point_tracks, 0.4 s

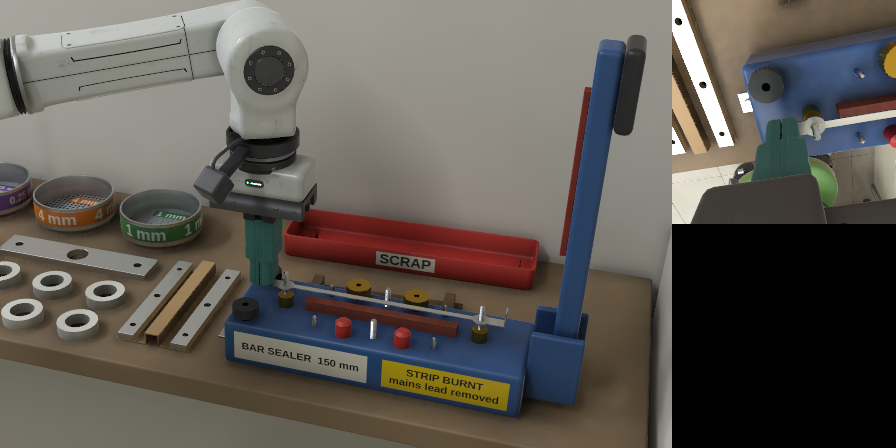R -73 45 1025, -3 88 47, 96 15 -23, 0. Camera 618, 3 -88 -48
0: (262.2, 159.9, 0.968)
1: (253.9, 265.8, 1.027)
2: (272.5, 269.0, 1.023)

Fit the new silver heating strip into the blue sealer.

0: (262.2, 168.6, 0.972)
1: (254.0, 273.6, 1.031)
2: (272.5, 276.8, 1.027)
